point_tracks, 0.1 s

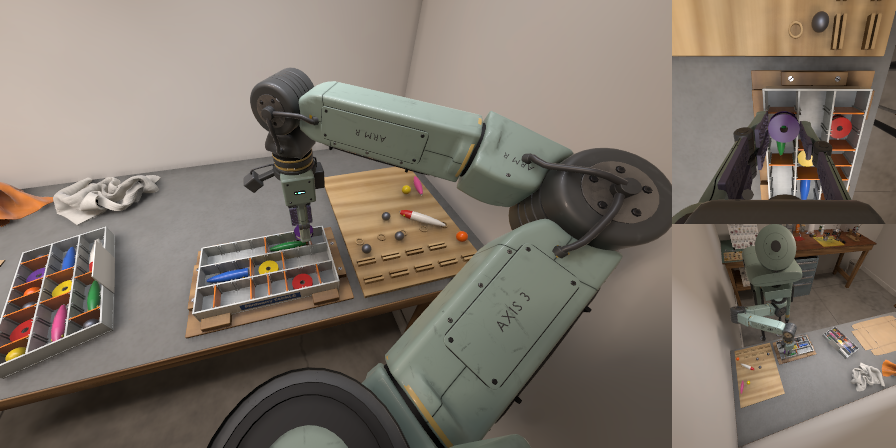R -68 3 522, 1 69 73, 25 70 -67, 39. Base. Head -14 46. Camera 1260, 0 -69 -72
0: (295.1, 176.6, 0.435)
1: (300.0, 214.7, 0.542)
2: (304.6, 234.9, 0.503)
base: (0.000, 0.000, 0.000)
head: (-0.245, 0.803)

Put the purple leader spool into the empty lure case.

0: (265.1, 194.2, 0.403)
1: (276.1, 232.3, 0.507)
2: (278.7, 253.3, 0.471)
head: (-0.244, 0.803)
